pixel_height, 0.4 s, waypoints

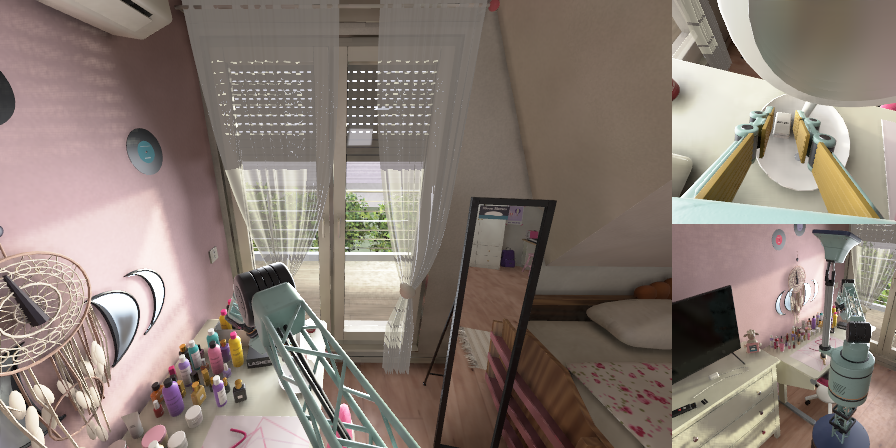R -165 918 785, 62 78 6, 10 0 -100, 33. Base. Camera 978, 0 34 94, 100 0 0

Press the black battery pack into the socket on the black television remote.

R282350119501500499500 B499500500
